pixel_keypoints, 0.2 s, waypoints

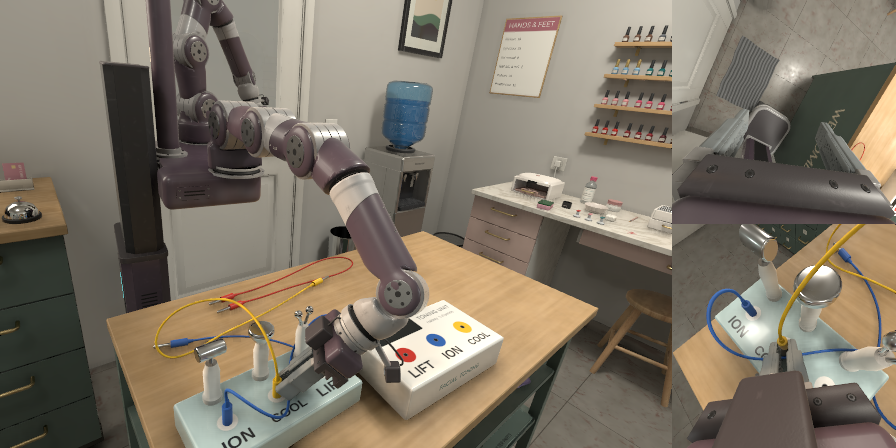R -72 240 554, -74 64 19, -9 -38 92, 13. L -270 -303 1358, 20 89 42, 83 8 -55, 94. Base. Camera 499, 9 -93 -36

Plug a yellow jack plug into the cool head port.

R510665498450742509451726488 L417327500438375500416377500 B500500500
